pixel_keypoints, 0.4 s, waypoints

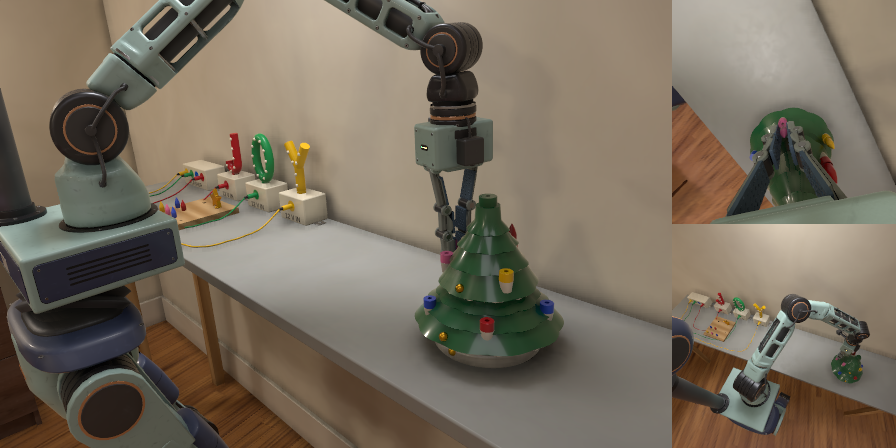R 180 28 838, 9 94 32, 92 -20 33, 12. Base. Camera 438, -8 -94 -32

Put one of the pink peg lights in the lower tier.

R614411502608530503623524501 B500500500
